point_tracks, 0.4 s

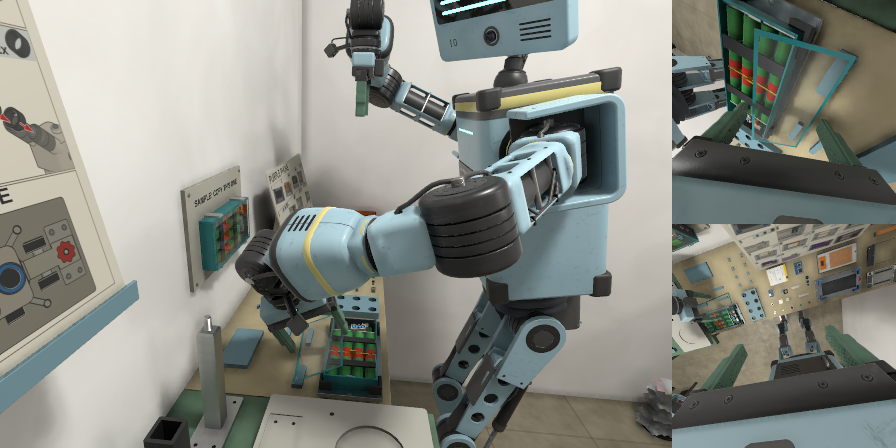R 62 -270 881, -3 95 31, 14 -30 94, 110. L -36 209 692, 36 74 56, -93 36 12, 96. Base. Camera 458, 3 -95 -31
0: (364.1, 54.8, 0.844)
1: (359.1, 110.1, 0.819)
2: (363.0, 109.5, 0.942)
10: (288.3, 294.2, 0.624)
11: (287.6, 345.0, 0.698)
12: (344.9, 324.9, 0.685)
base: (0.000, 0.000, 0.000)

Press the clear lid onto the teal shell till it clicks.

0: (364.1, 54.8, 0.844)
1: (359.1, 110.1, 0.819)
2: (363.0, 109.4, 0.942)
10: (289.8, 297.3, 0.626)
11: (288.9, 347.6, 0.700)
12: (346.1, 327.6, 0.687)
